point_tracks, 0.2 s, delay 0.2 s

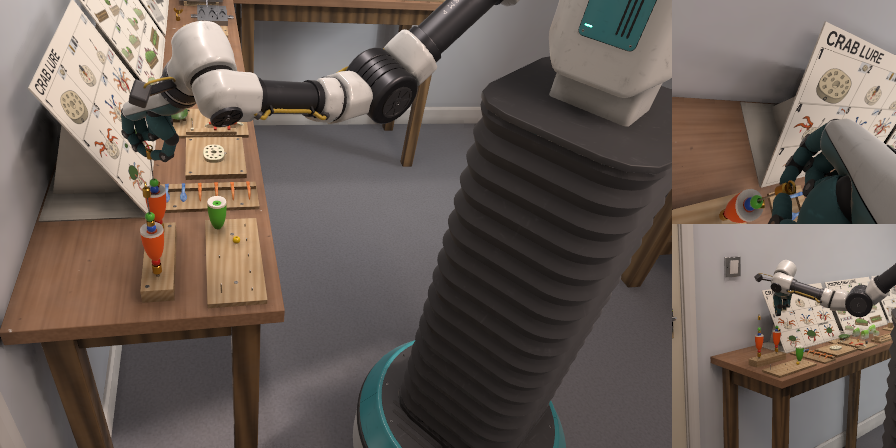R -295 -105 898, -10 79 61, -86 -37 34, 1, tips 17 35 106, 19 56 108, 7 45 63, -10 42 56, -22 42 51. Base. Camera 691, 10 -78 -62
0: (142.3, 87.4, 0.825)
1: (155.2, 159.6, 0.894)
2: (145.5, 155.3, 0.901)
3: (0.017, 0.035, 0.106)
4: (0.019, 0.056, 0.108)
5: (0.007, 0.045, 0.063)
6: (-0.010, 0.042, 0.056)
7: (-0.022, 0.042, 0.051)
base: (0.000, 0.000, 0.000)

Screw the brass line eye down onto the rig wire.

0: (142.7, 88.6, 0.822)
1: (153.5, 161.4, 0.891)
2: (150.4, 154.9, 0.904)
3: (0.018, 0.041, 0.104)
4: (0.020, 0.049, 0.105)
6: (-0.011, 0.043, 0.055)
7: (-0.021, 0.041, 0.051)
